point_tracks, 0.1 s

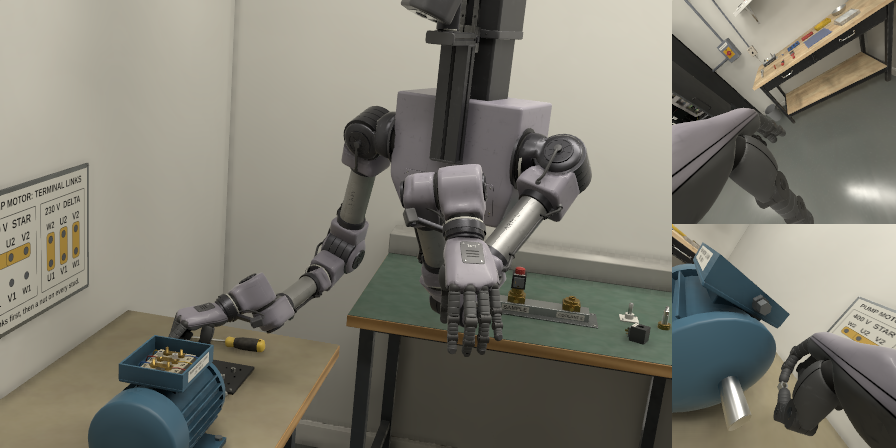R -339 287 1791, -47 88 0, -72 -38 -58, 0, tips 15 35 108, 22 55 109, 5 44 64, -12 42 58, -28 39 52. L 174 160 1253, -7 96 26, -5 -26 96, 96, tips 15 12 123, 26 -105 124, 5 -106 125, -16 -106 122, -40 -102 103. Base. Camera 883, 7 -96 -26
0: (202.9, 307.6, 1.791)
1: (180.7, 358.5, 1.797)
2: (172.9, 355.9, 1.786)
3: (0.015, 0.035, 0.108)
4: (0.022, 0.055, 0.109)
5: (0.005, 0.044, 0.064)
6: (-0.012, 0.042, 0.058)
7: (-0.028, 0.039, 0.052)
10: (460.4, 253.1, 1.222)
11: (444.4, 315.4, 1.309)
12: (459.0, 345.1, 1.197)
13: (0.015, 0.012, 0.123)
14: (0.026, -0.105, 0.124)
15: (0.005, -0.106, 0.125)
16: (-0.016, -0.106, 0.122)
17: (-0.040, -0.102, 0.103)
base: (0.000, 0.000, 0.000)

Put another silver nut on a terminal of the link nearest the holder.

0: (209.0, 297.9, 1.782)
1: (179.9, 347.0, 1.776)
2: (172.8, 343.0, 1.764)
3: (0.016, 0.038, 0.107)
4: (0.022, 0.052, 0.108)
5: (0.005, 0.044, 0.065)
7: (-0.027, 0.039, 0.052)
10: (460.3, 253.0, 1.222)
11: (444.2, 315.4, 1.309)
12: (458.8, 345.0, 1.197)
